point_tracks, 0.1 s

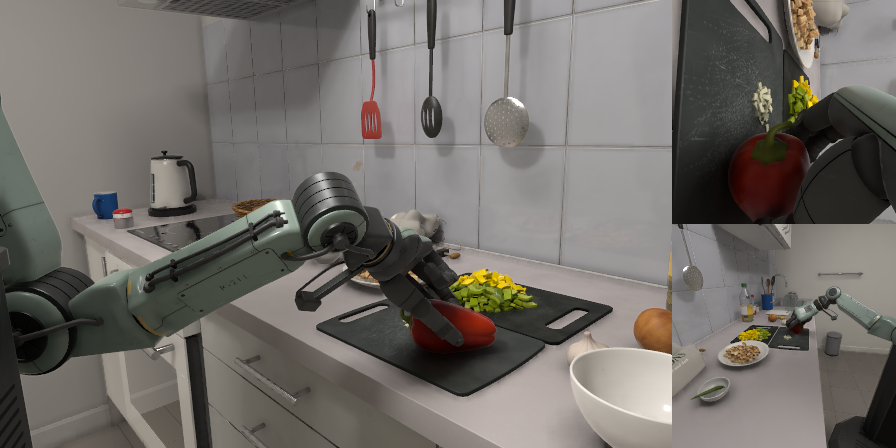R 155 133 679, 70 71 10, 11 -25 96, 54, tips 21 20 148, 31 94 150, 8 92 149, -14 51 67. Camera 1228, -4 -98 -20
0: (387.6, 258.8, 0.668)
1: (451.1, 332.3, 0.644)
2: (445.4, 308.7, 0.715)
3: (0.021, 0.020, 0.148)
4: (0.031, 0.094, 0.150)
5: (0.008, 0.092, 0.149)
6: (-0.014, 0.051, 0.067)

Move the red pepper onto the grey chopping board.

0: (386.9, 258.9, 0.668)
1: (449.9, 329.8, 0.651)
2: (445.4, 311.0, 0.708)
3: (0.022, 0.031, 0.147)
4: (0.030, 0.087, 0.149)
5: (0.008, 0.087, 0.149)
6: (-0.013, 0.051, 0.067)
